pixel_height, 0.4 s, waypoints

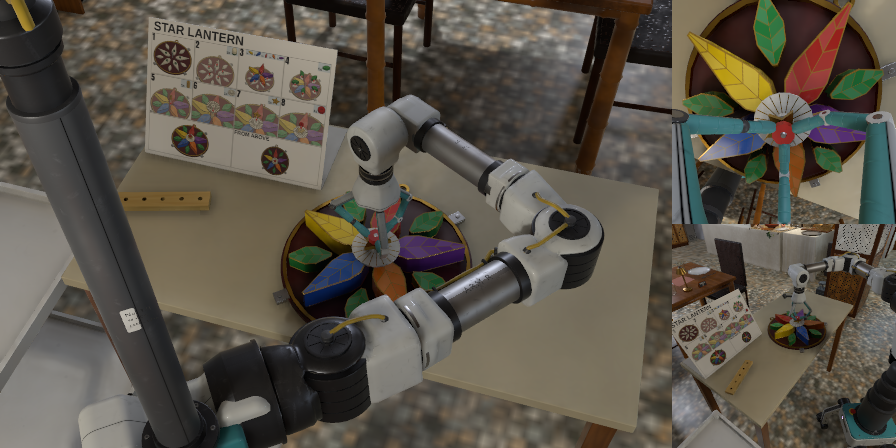R 28 1240 943, 0 100 0, 94 0 -35, 24, tips 0 -18 167, 15 10 167, -16 10 167. Base. Camera 1304, -3 78 63, 100 4 0

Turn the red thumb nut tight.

R375243065501621499485t500512494i486491491m514489493 B500500500
